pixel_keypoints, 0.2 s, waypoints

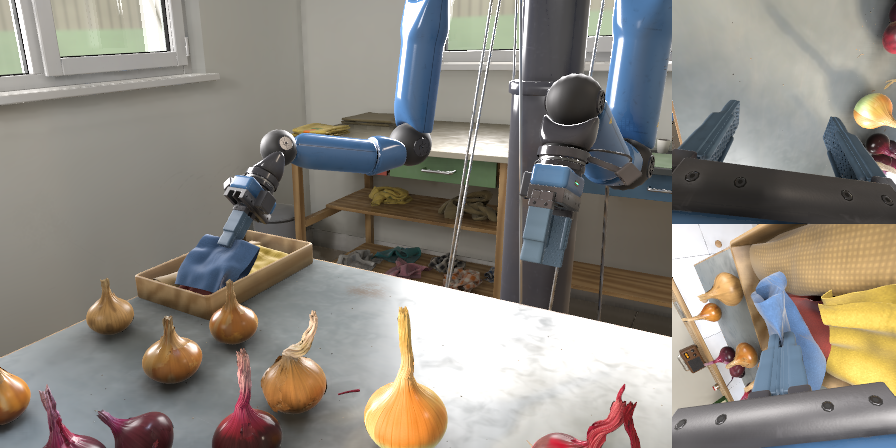R -202 35 1099, -39 84 -38, 40 52 75, 3. L 293 45 827, -20 98 1, -57 -11 -82, 90. Base. Camera 452, -3 -95 -31

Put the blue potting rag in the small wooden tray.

R424452508392524506400535510 B500500500
